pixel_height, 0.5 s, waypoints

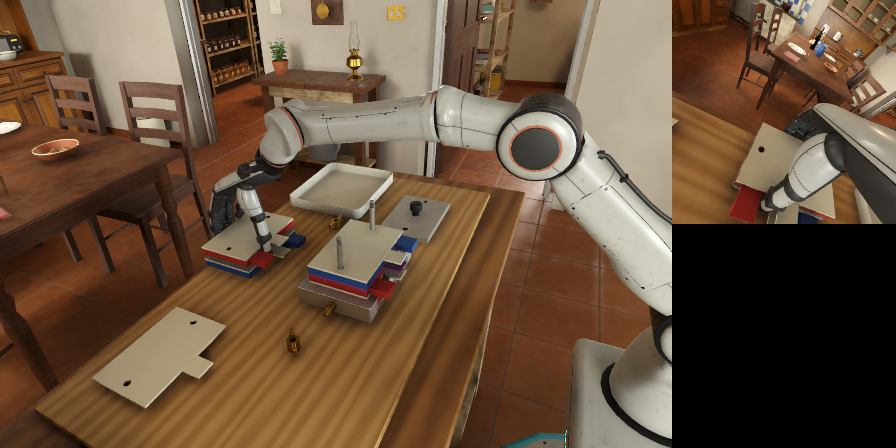R -232 504 787, -6 99 -10, -84 1 55, 115, tips 20 -2 178, 30 133 179, 6 136 178, -18 139 173, -39 135 152. Base. Camera 566, -3 52 85, 100 5 0

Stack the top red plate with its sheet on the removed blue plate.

R242241052501500500503t500499500i500502500m500501500r500501500l500501500 B500500500
